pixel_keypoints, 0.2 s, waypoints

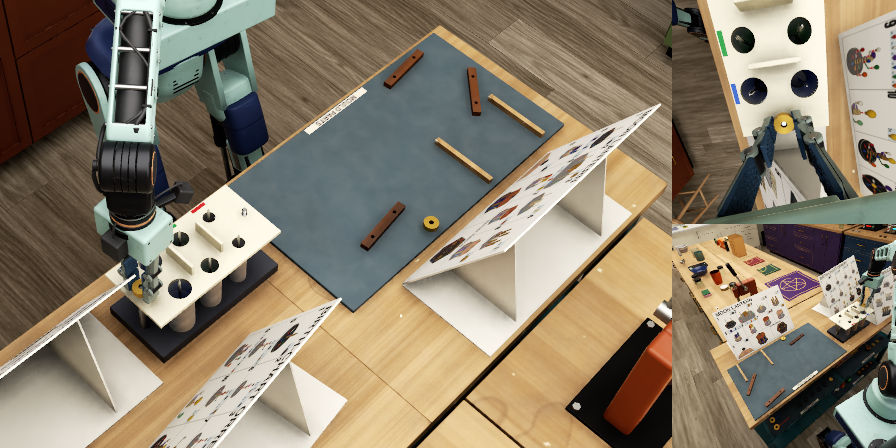R -293 89 1631, -8 58 81, 80 52 -29, 25. Base. Camera 1539, 9 -58 -81

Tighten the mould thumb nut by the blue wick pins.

R300519500295576500316598500 B500500500
